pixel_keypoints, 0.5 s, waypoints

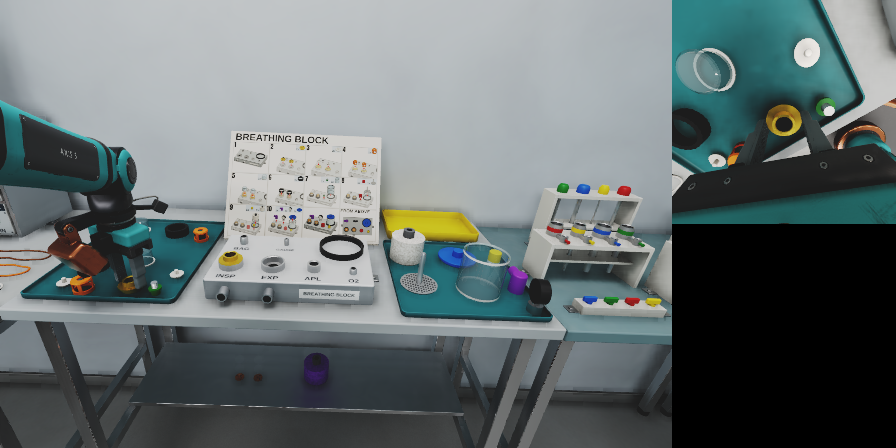R -418 110 694, -5 91 41, 91 20 -35, 46. Camera 436, 4 -91 -41

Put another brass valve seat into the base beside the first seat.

R281488492291568481297571504
